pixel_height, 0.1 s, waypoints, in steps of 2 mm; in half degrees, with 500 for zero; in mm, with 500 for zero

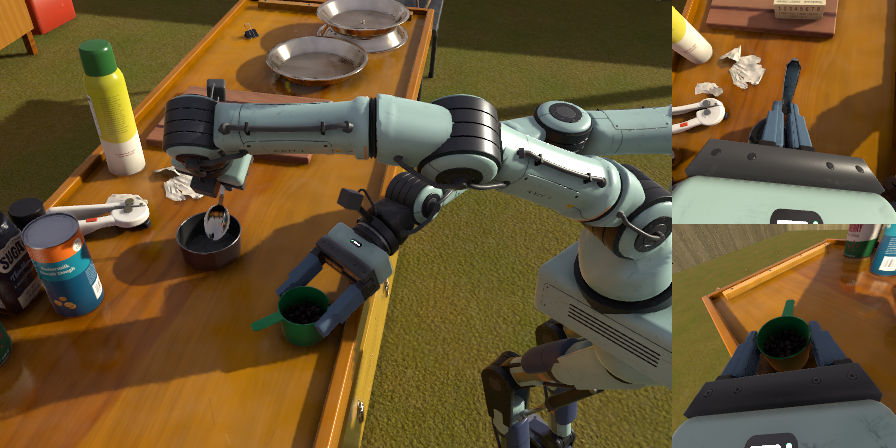R -38 589 517, -68 32 -65, -69 0 72, 68. L -167 519 713, -4 77 64, 97 19 -18, 10. Camera 1531, 0 65 76, 100 0 0

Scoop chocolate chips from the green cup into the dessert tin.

R304307471500500500497 L223175509499500501498
